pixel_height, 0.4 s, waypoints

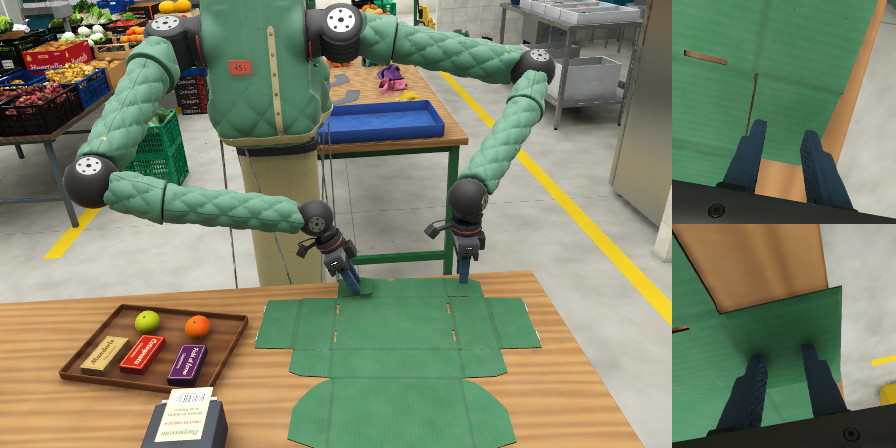R 4 755 1063, 42 91 -3, 6 0 100, 30. L 268 731 1048, 0 100 0, 6 0 100, 30. Base. Camera 778, -3 48 88, 100 6 0

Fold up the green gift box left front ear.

R355283019500500500501 L489280026500500500500 B500500500
